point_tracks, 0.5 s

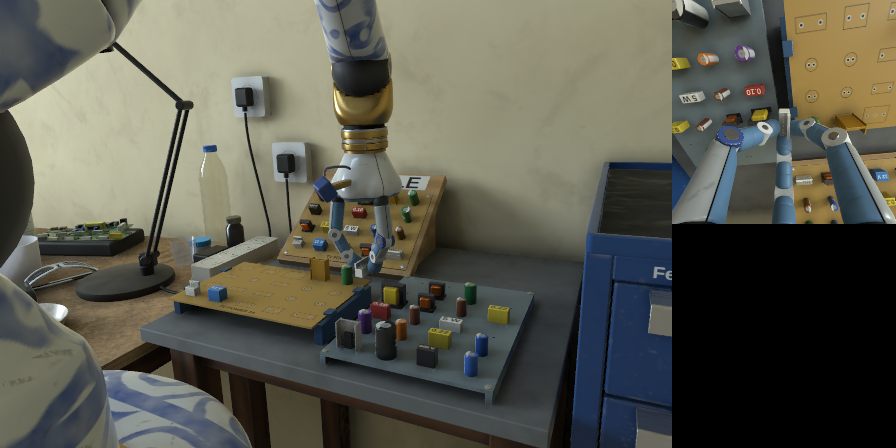R 45 50 687, 5 97 25, -41 -21 89, 8, tips 0 -13 146, 11 7 146, -8 5 146. Base. Camera 277, -5 -97 -24
0: (364.8, 171.9, 0.656)
1: (373.0, 262.3, 0.674)
2: (363.5, 256.7, 0.699)
3: (0.000, -0.013, 0.146)
4: (0.011, 0.007, 0.146)
5: (-0.008, 0.005, 0.146)
base: (0.000, 0.000, 0.000)

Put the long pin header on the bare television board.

0: (328.7, 176.7, 0.626)
1: (340.9, 268.7, 0.652)
2: (326.4, 267.7, 0.659)
3: (0.000, -0.006, 0.142)
4: (0.000, -0.001, 0.139)
5: (0.001, 0.001, 0.141)
